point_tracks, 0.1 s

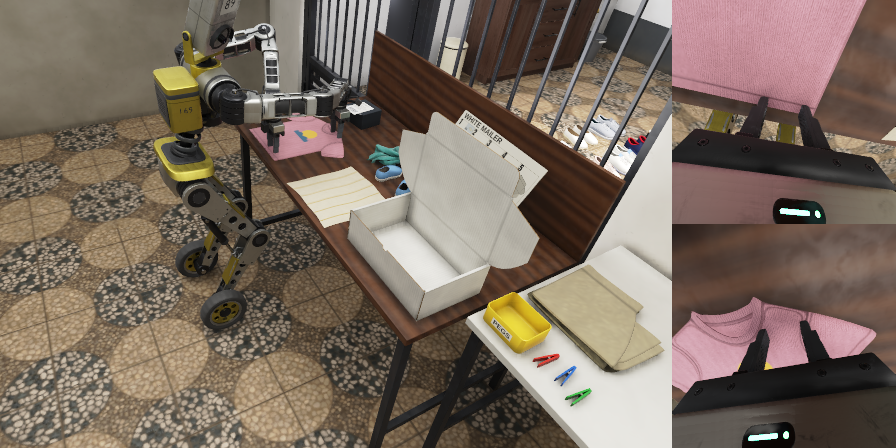R 1 -388 2022, -8 76 65, 50 59 -63, 44. L -250 -307 1895, -8 76 65, 51 59 -63, 44. Base. Camera 1824, 8 -76 -64
0: (337.7, 105.3, 1.945)
1: (331.6, 127.9, 2.042)
2: (339.2, 134.9, 2.002)
10: (271.9, 118.4, 1.817)
11: (275.5, 149.6, 1.875)
12: (268.7, 141.7, 1.914)
base: (0.000, 0.000, 0.000)

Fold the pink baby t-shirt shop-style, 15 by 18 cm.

0: (337.6, 106.5, 1.948)
1: (331.5, 128.9, 2.045)
2: (339.1, 136.0, 2.005)
10: (271.9, 119.6, 1.820)
11: (275.5, 150.6, 1.878)
12: (268.7, 142.8, 1.918)
